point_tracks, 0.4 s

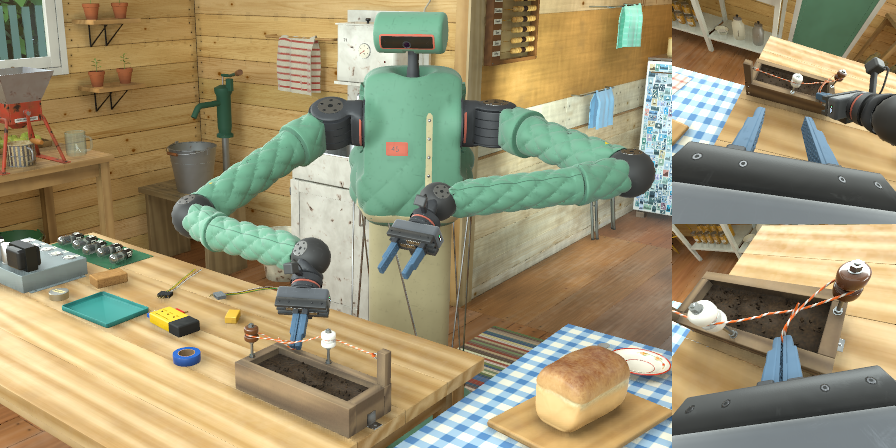R -83 247 1715, -14 84 -53, -98 -5 18, 1. L 125 96 1751, -50 71 -50, -80 -16 57, 50. Camera 806, 0 -96 -29
0: (303.9, 291.1, 1.779)
1: (299.9, 342.1, 1.713)
2: (290.0, 341.4, 1.717)
10: (419.3, 228.3, 1.811)
11: (380.1, 265.2, 1.771)
12: (407.9, 271.7, 1.731)

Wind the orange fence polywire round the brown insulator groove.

0: (301.0, 274.9, 1.790)
1: (298.4, 324.8, 1.723)
2: (289.0, 324.4, 1.726)
10: (419.2, 228.3, 1.811)
11: (380.0, 265.1, 1.771)
12: (407.8, 271.6, 1.731)
